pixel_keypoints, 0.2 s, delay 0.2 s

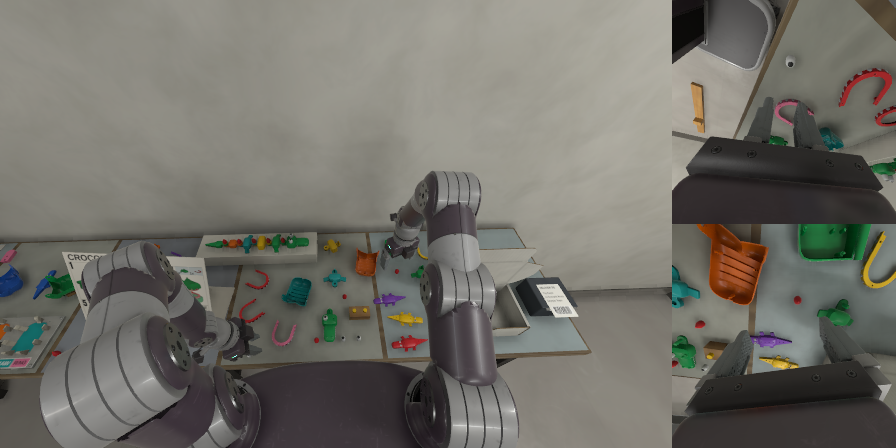R 212 126 912, 0 65 76, 92 -31 26, 94. L -241 357 775, 30 53 80, -35 -72 60, 31. Base. Head -2 49. Camera 896, 0 -65 -76

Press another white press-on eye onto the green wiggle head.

R566522500 L378681500403677500406703501 B500500500
